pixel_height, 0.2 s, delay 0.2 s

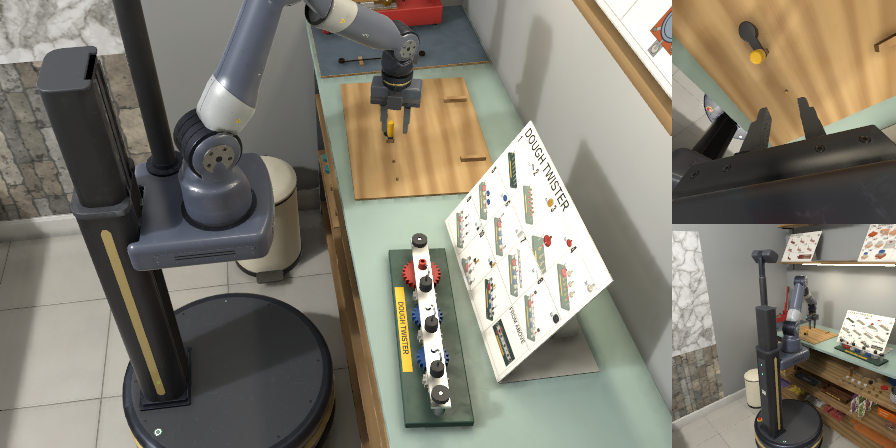R 115 1054 1362, 0 100 -1, 99 0 -17, 38. Base. Camera 1162, -1 71 70, 100 2 0

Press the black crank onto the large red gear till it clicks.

R389107096501478500500 B500500500
